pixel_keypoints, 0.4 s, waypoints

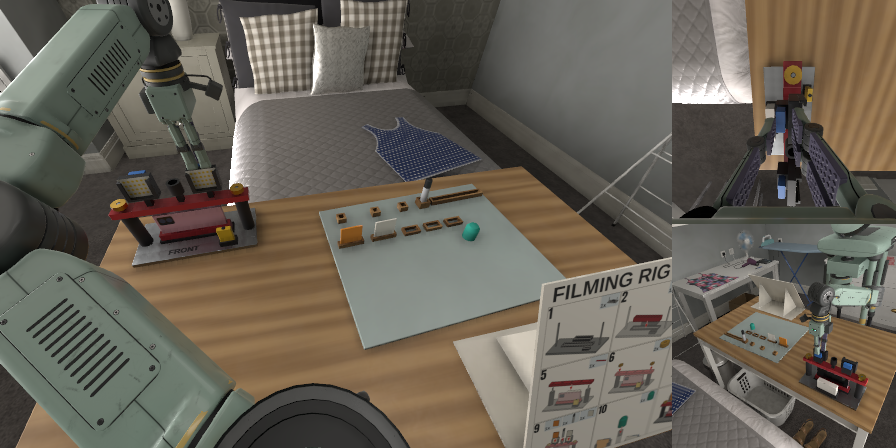R -286 -140 576, 1 70 71, 22 69 -69, 20. Base. Head -12 46. Camera 531, 0 -70 -72

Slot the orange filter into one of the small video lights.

R344291462369380465367392471 B500500500
